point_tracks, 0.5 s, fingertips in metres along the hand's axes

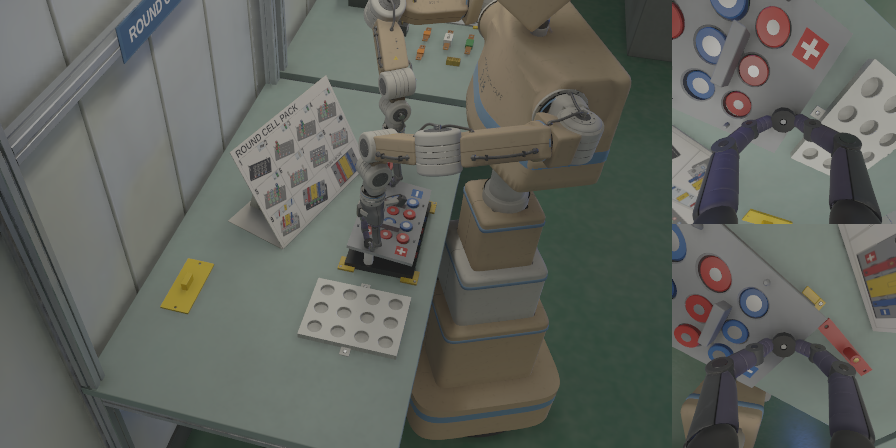R 149 -127 1930, 0 71 71, -36 -66 66, 22, tips 0 -20 145, 0 19 146. L 84 44 1759, -1 70 71, 31 68 -67, 22, tips 0 19 145, 0 -20 146. Base. Camera 1369, 0 -71 -71
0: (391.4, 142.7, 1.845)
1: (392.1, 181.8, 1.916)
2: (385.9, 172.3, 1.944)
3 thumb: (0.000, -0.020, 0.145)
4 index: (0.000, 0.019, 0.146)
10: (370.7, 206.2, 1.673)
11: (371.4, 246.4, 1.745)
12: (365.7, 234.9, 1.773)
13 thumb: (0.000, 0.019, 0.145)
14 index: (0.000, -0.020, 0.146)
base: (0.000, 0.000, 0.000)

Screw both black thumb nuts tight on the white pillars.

0: (391.6, 142.9, 1.845)
1: (386.0, 179.6, 1.923)
2: (392.2, 174.6, 1.937)
3 thumb: (0.000, -0.007, 0.141)
4 index: (0.000, -0.003, 0.138)
10: (370.9, 205.7, 1.674)
11: (365.6, 243.1, 1.752)
12: (372.6, 237.4, 1.766)
13 thumb: (0.000, 0.005, 0.140)
14 index: (0.000, 0.002, 0.137)
